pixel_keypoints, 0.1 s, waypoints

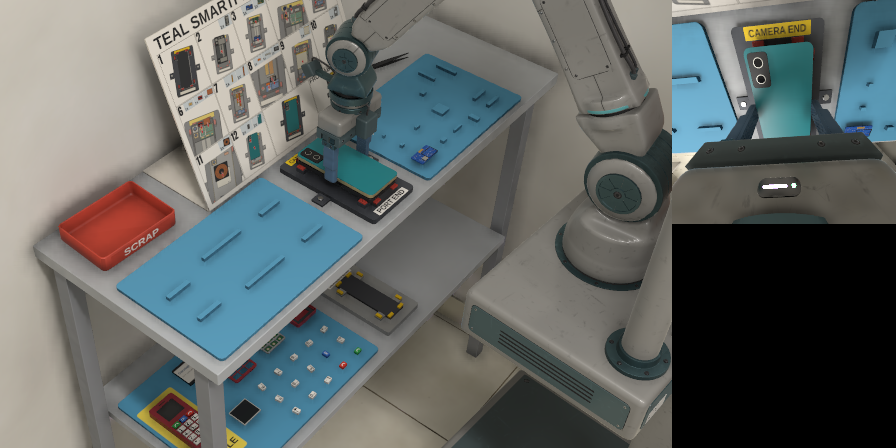R 18 -104 1695, -4 73 68, 62 -52 59, 74. Base. Camera 1134, 4 -72 -69

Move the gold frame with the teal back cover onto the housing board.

R513314497494420499525384496 B500500500
